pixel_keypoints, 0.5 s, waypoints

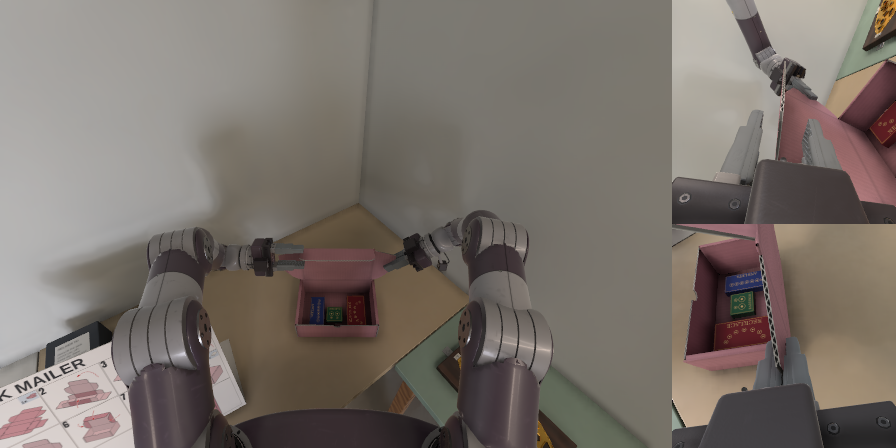R 160 126 844, -77 47 43, -1 -69 72, 6. L -99 90 754, 100 -1 0, 1 90 44, 40. Base. Camera 827, 0 -72 -69

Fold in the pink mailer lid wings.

R587535500552563504550557496 L393551483439564500438534522 B500500500
